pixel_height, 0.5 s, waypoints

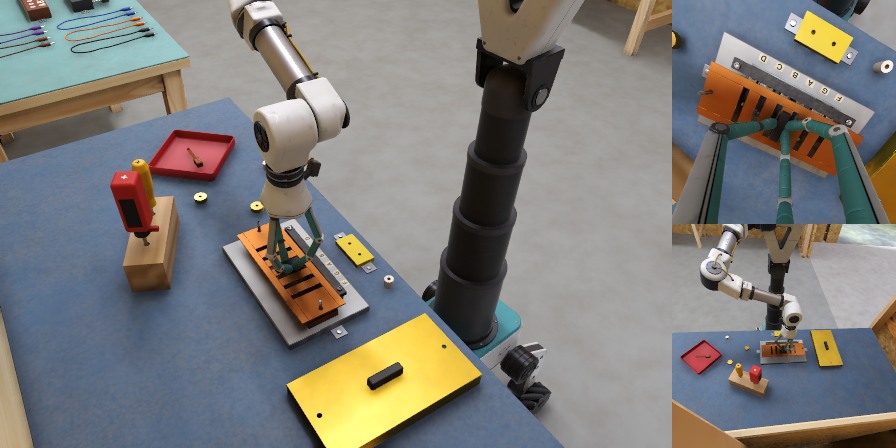R -87 756 735, -3 100 2, 47 3 -88, 8, tips 0 -18 199, 8 3 198, -2 4 199. Base. Camera 808, 0 67 75, 100 0 0

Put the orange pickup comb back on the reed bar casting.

R289266045500500500492t500517494i495490497m506486495 B500500500
